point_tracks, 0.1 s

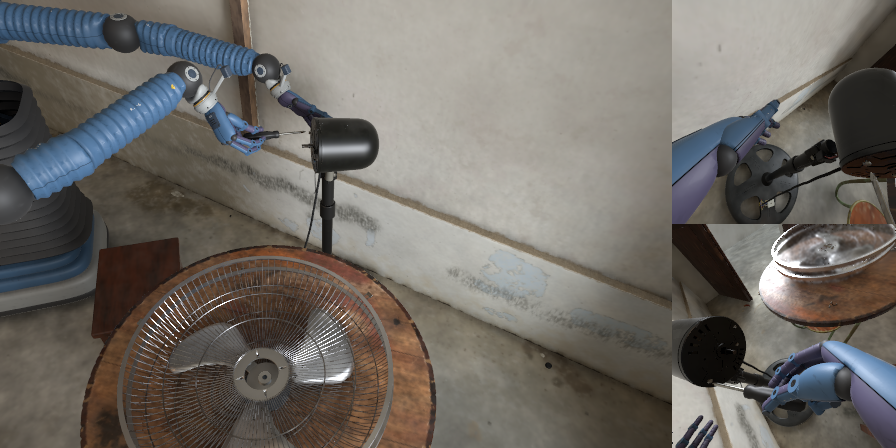R -210 -243 1281, 66 9 75, 11 97 -21, 17, tips 15 24 145, 24 54 143, 7 59 143, -9 35 58. L -95 -259 1408, 13 97 -23, -78 -5 -63, 5, tips 62 -120 84, 26 -137 132, -5 -143 138, -21 -132 135. Camera 1616, 5 -68 -73
0: (220.7, 122.9, 1.191)
1: (257.3, 127.4, 1.284)
2: (258.3, 140.1, 1.277)
3: (0.015, 0.024, 0.145)
4: (0.024, 0.054, 0.143)
5: (0.007, 0.059, 0.143)
6: (-0.009, 0.035, 0.058)
10: (298.8, 100.2, 1.435)
11: (299.8, 135.9, 1.400)
12: (306.6, 137.2, 1.416)
13: (0.062, -0.120, 0.084)
14: (0.026, -0.137, 0.132)
15: (-0.005, -0.143, 0.138)
16: (-0.021, -0.132, 0.135)

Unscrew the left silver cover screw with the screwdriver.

0: (220.6, 122.3, 1.198)
1: (258.0, 129.0, 1.288)
2: (258.4, 136.7, 1.284)
3: (0.017, 0.051, 0.143)
4: (0.021, 0.042, 0.138)
5: (0.005, 0.045, 0.136)
6: (-0.009, 0.035, 0.059)
10: (298.9, 100.2, 1.435)
11: (299.8, 135.9, 1.400)
12: (306.7, 137.2, 1.416)
13: (0.062, -0.121, 0.084)
16: (-0.021, -0.133, 0.135)
